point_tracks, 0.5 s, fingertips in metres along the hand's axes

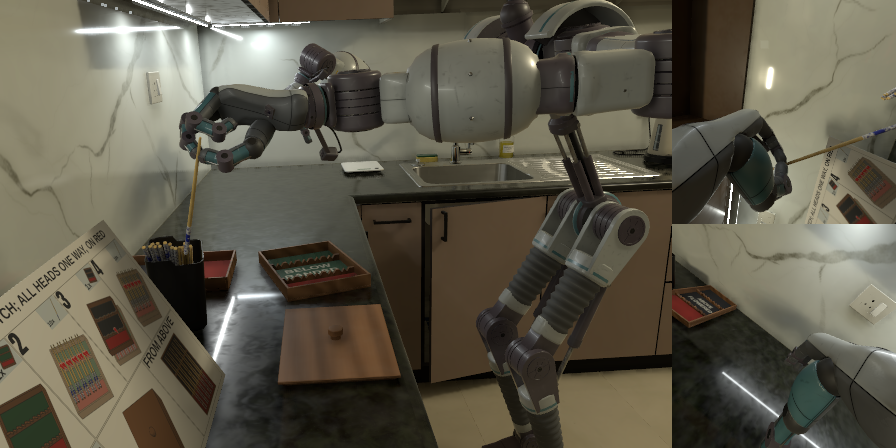R -155 -252 1686, 4 96 28, -98 9 -16, 119, tips 21 -14 152, 30 130 154, 6 130 155. L -189 -91 759, -54 67 -51, 81 57 -13, 0, tips 24 -49 132, 28 -67 135, 9 -55 81. Base. Camera 1284, -4 -96 -28
0: (280.5, 97.6, 1.653)
1: (306.2, 137.2, 1.697)
2: (259.8, 140.1, 1.675)
3 thumb: (0.021, -0.014, 0.152)
4 index: (0.030, 0.130, 0.154)
5 middle: (0.006, 0.130, 0.155)
10: (249.9, 105.4, 0.820)
11: (200.5, 159.8, 0.758)
12: (188.9, 151.6, 0.761)
13 thumb: (0.024, -0.049, 0.132)
14 index: (0.028, -0.067, 0.135)
15 middle: (0.009, -0.055, 0.081)
base: (0.000, 0.000, 0.000)

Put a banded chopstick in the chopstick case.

10: (250.3, 105.5, 0.823)
11: (201.2, 159.5, 0.760)
12: (189.6, 151.4, 0.763)
13 thumb: (0.024, -0.050, 0.132)
14 index: (0.028, -0.065, 0.134)
15 middle: (0.009, -0.054, 0.082)
